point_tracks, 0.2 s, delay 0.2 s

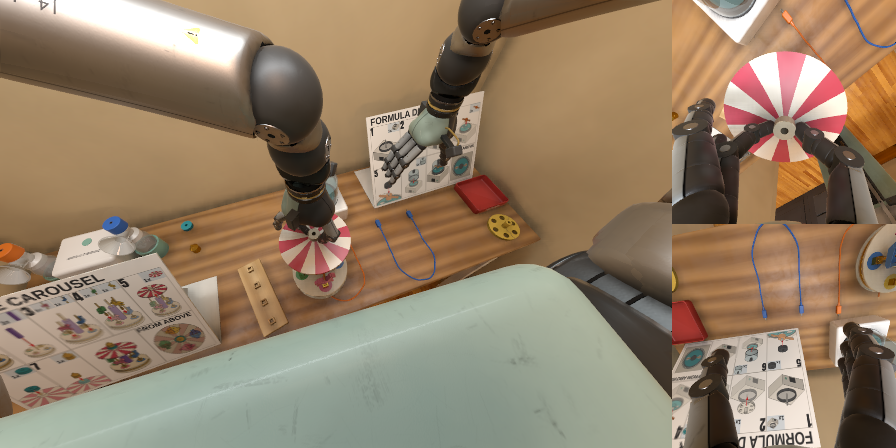R 200 -143 553, 0 52 86, -96 23 -14, 126, tips 0 -75 145, 23 74 147, 0 74 147, -23 74 147. L -48 20 476, -2 50 86, 87 44 -24, 20, tips 0 20 144, 23 -82 144, 0 -17 146, -23 -77 145. Base. Camera 667, 0 -52 -86
0: (434.8, 121.0, 0.450)
1: (442.8, 159.5, 0.563)
2: (388.7, 171.0, 0.542)
3: (0.000, -0.075, 0.145)
4: (0.023, 0.074, 0.147)
5: (0.000, 0.074, 0.147)
6: (-0.023, 0.074, 0.147)
10: (307.3, 198.6, 0.373)
11: (320.4, 236.6, 0.471)
12: (304.7, 228.2, 0.481)
13: (0.000, 0.020, 0.144)
14: (0.023, -0.082, 0.144)
15: (0.000, -0.017, 0.146)
16: (-0.023, -0.077, 0.145)
base: (0.000, 0.000, 0.000)

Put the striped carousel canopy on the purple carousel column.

0: (434.8, 121.0, 0.450)
1: (442.7, 159.4, 0.563)
2: (388.7, 171.0, 0.543)
10: (307.3, 200.7, 0.378)
11: (317.3, 236.3, 0.478)
12: (307.6, 231.1, 0.484)
13: (0.000, 0.010, 0.141)
14: (0.023, -0.082, 0.143)
15: (0.000, -0.002, 0.140)
